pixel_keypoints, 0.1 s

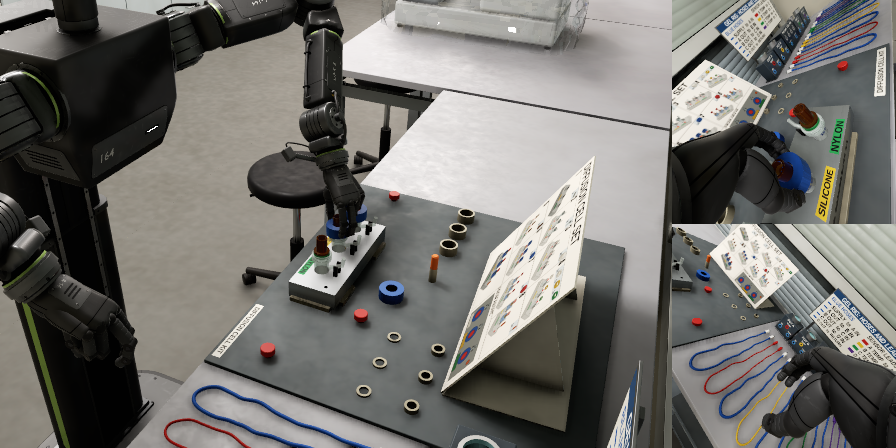R -289 157 810, -2 84 54, 99 10 -12, 42, tips 13 12 105, 20 66 105, 5 67 105, -8 33 55, -18 33 50. L 4 3 1299, -3 83 56, -49 -50 71, 40, tips 12 -13 105, 20 -65 105, 6 -66 105, -9 -36 47, -18 -35 43. Base. Camera 1602, 3 -84 -54

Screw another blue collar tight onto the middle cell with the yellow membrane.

R247573500240684500291694500t500501500i500500500m500500500r500500499l500500500 L503422502498492499504510504t502478495i499514497m499512497r500501501l500500500
